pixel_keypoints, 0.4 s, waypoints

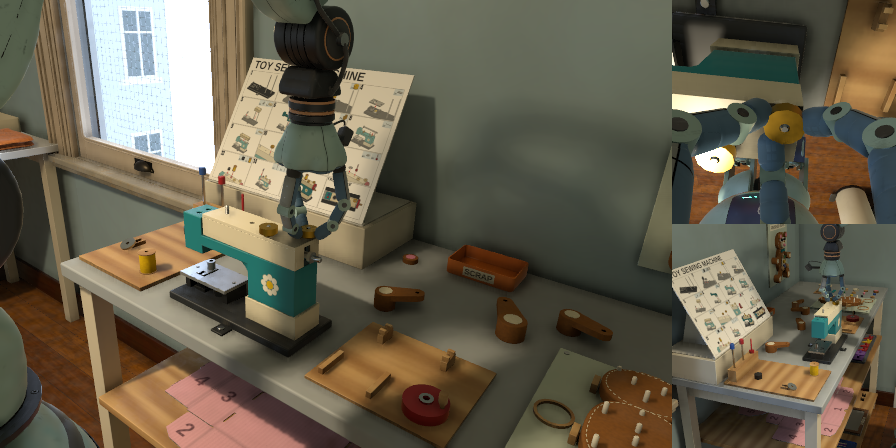R -39 6 723, -5 93 37, 49 35 -80, 18, tips 0 -17 145, 11 14 144, -17 -1 144. Base. Camera 435, 5 -93 -37

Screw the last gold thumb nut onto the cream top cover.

R475378497464496499482513493t498529481i479460468m541509475 B500500500
